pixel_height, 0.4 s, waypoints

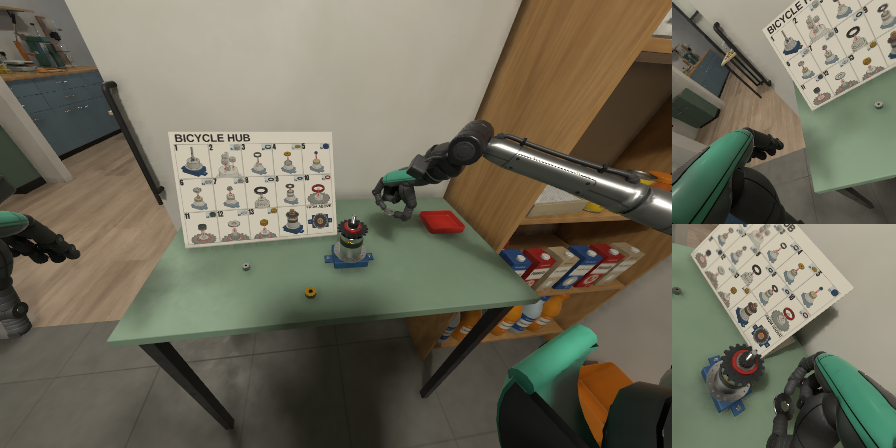R 143 295 434, 0 100 1, -61 -1 79, 14, tips 17 26 107, 17 66 108, 6 44 66, -10 42 59, -22 41 54. L -354 253 178, 0 100 0, 41 0 -91, 96, tips 15 12 123, 21 -106 124, 4 -106 125, -13 -107 122, -28 -104 102. Base. Camera 448, 3 61 79, 100 -6 0

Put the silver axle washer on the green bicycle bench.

R409235086499537499486t500503498i501494497m500501497r499501497l500501497 L044283194 B500500500
